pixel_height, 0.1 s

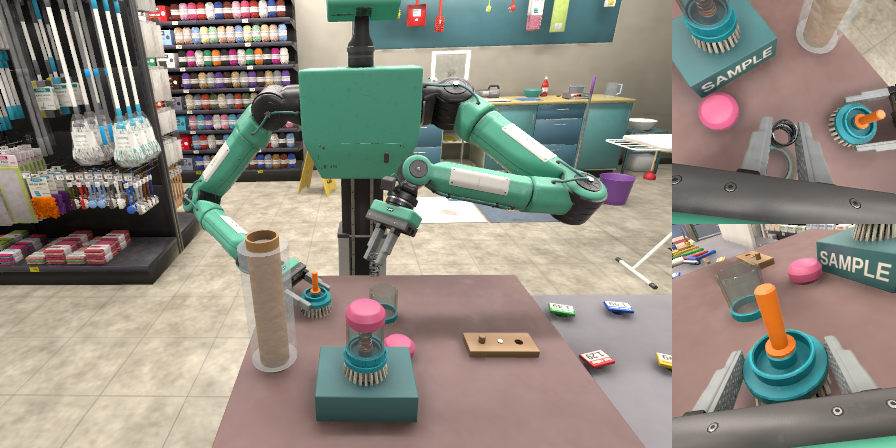R -64 537 828, 82 29 -50, -52 1 -85, 75. L 74 401 767, -45 78 -43, -69 0 73, 22. Camera 573, -1 38 92, 100 3 0

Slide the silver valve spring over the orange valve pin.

R315296036500500500495 L348252173500516500497
